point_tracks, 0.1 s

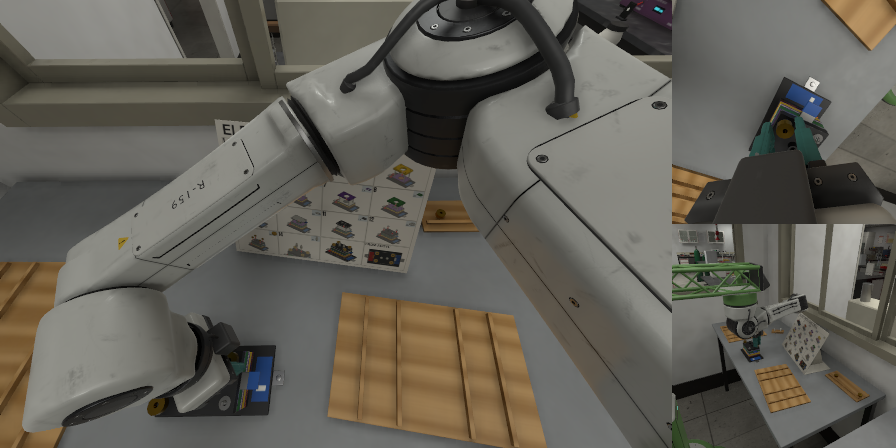R -173 218 367, 0 52 85, 62 67 -41, 31. Base. Camera 528, 0 -52 -85
0: (185.4, 356.7, 0.265)
1: (220.6, 344.3, 0.378)
2: (234.2, 373.6, 0.356)
base: (0.000, 0.000, 0.000)

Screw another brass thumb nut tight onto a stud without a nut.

0: (185.3, 357.2, 0.264)
1: (214.2, 351.6, 0.372)
2: (240.5, 366.3, 0.361)
